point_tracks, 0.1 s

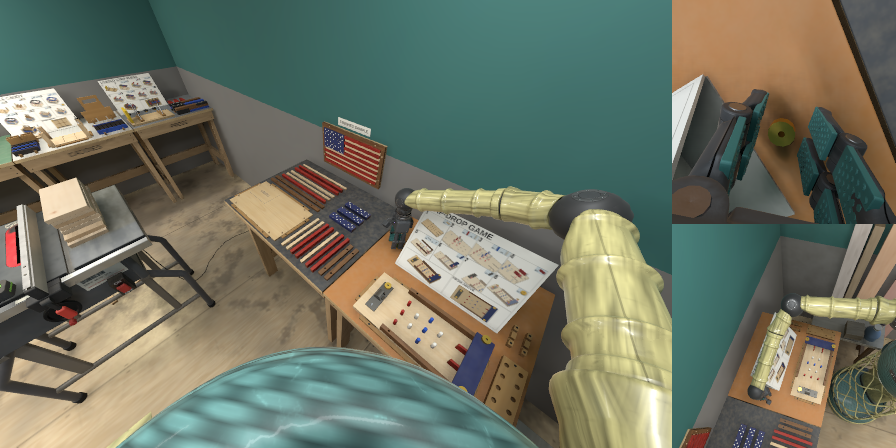R 272 80 1017, 0 76 64, -2 -64 76, 39. Base. Camera 1682, 0 -69 -72
0: (400.0, 220.3, 0.939)
1: (396.5, 245.4, 0.994)
2: (393.5, 236.2, 1.039)
base: (0.000, 0.000, 0.000)

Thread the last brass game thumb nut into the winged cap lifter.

0: (399.3, 222.3, 0.947)
1: (395.9, 247.1, 1.002)
2: (393.0, 238.0, 1.047)
